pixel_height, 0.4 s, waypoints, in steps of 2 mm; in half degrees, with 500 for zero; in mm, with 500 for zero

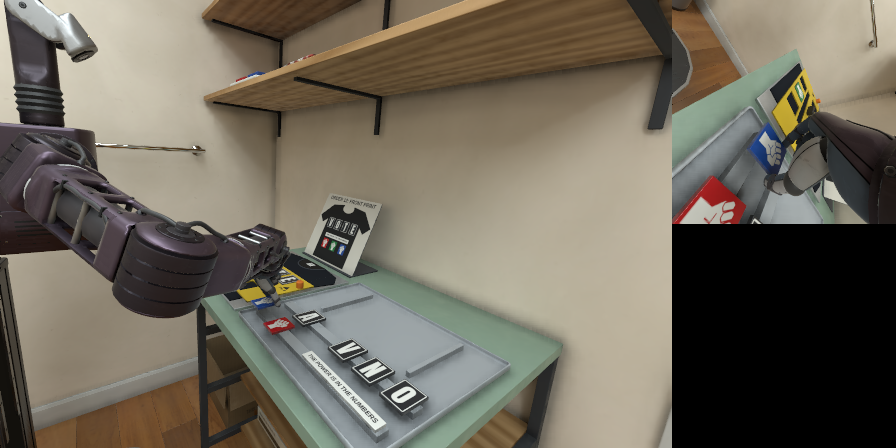R -131 336 701, 33 92 24, -59 0 81, 25, tips 13 13 104, 13 64 105, 5 36 58, -8 34 52, -17 33 47. Camera 1186, 1 21 98, 100 -6 0

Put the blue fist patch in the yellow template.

R262275437500499500485t501512498i501488498m500500497r500500498l500500498
